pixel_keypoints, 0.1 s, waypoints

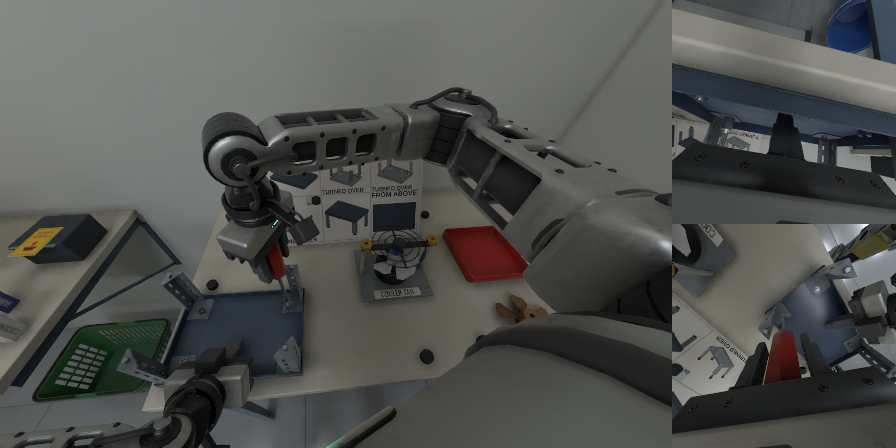R -106 67 386, 0 70 72, -35 67 -65, 46. L -194 241 439, -5 -3 100, -100 5 -5, 0. Base. Head -26 46. Camera 501, 0 -70 -72

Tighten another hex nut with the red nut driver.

R421480501440550463434563541 L369752508395683506406682506 B500500500 E499499
